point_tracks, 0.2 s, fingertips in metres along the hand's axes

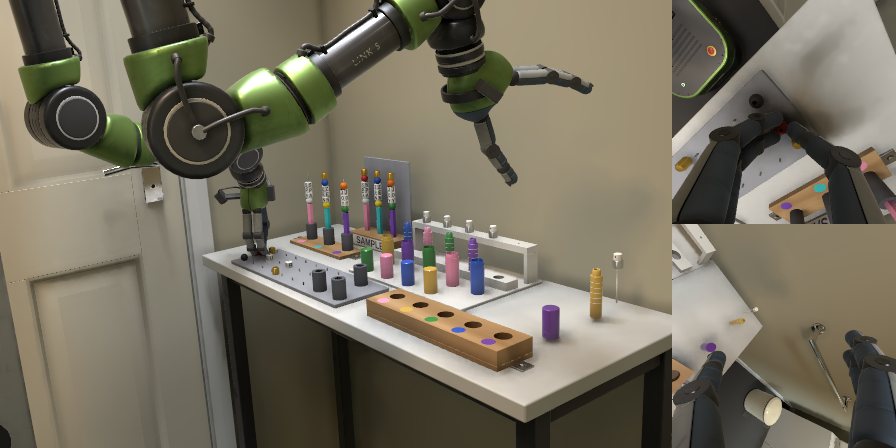R 274 -125 923, 81 45 38, 55 -80 -24, 126, tips 0 -75 146, 12 74 147, -12 74 147. L -161 49 1484, 7 96 25, 18 -26 95, 4, tips 0 11 146, 12 -10 147, -12 -11 147. Base. Camera 416, -7 -97 -24
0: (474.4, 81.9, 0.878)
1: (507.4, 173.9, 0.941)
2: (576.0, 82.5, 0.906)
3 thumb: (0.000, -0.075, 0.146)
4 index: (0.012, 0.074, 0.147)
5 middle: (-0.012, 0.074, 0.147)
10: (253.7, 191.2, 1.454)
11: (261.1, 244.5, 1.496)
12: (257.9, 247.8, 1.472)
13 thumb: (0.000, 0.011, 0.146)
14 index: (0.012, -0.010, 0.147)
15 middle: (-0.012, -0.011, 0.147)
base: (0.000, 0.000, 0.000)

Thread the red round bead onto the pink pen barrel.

0: (474.5, 82.0, 0.879)
1: (507.4, 174.0, 0.942)
2: (576.0, 82.6, 0.906)
10: (253.5, 189.0, 1.453)
11: (260.6, 242.6, 1.493)
12: (257.9, 245.4, 1.474)
13 thumb: (0.000, 0.007, 0.144)
14 index: (0.012, -0.006, 0.145)
15 middle: (-0.012, -0.006, 0.146)
